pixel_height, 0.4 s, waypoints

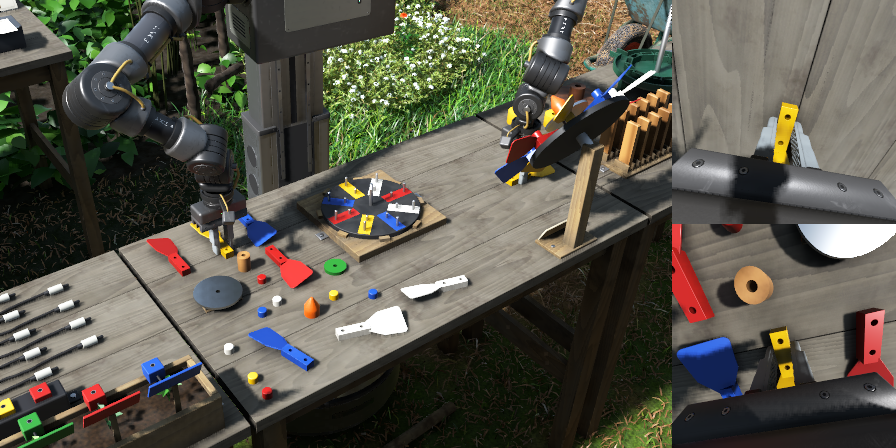R -249 1107 1424, 0 100 0, -82 0 -58, 20. L 451 1105 1703, 0 100 0, -57 0 82, 20. Base. Camera 1119, 0 59 81, 100 0 0

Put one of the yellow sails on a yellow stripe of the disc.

R222244016500500500480 L518175014500500500480 B500500500
